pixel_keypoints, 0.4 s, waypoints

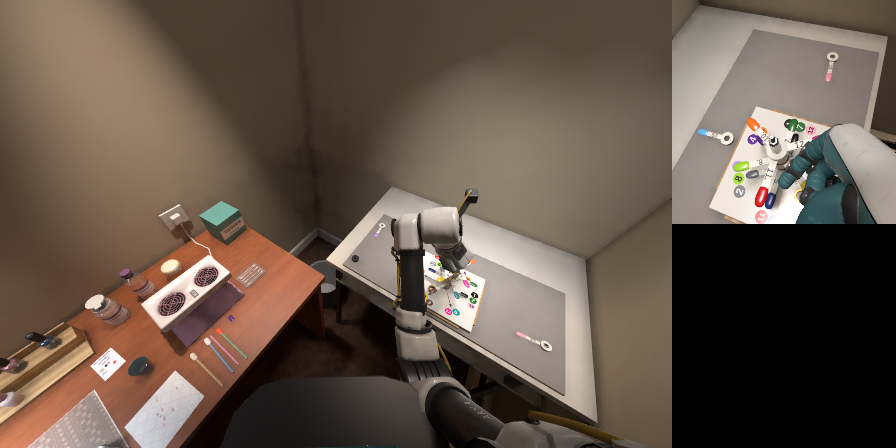R 310 71 641, 3 7 100, 78 62 -6, 21, tips 15 21 124, 15 72 125, 6 44 73, -10 40 65, -21 39 59. Base. Camera 1516, 0 -70 -71

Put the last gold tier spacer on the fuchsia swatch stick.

R598576639591574608603594578t500498500i500503501m500500500r500500501l500500501 B500500500
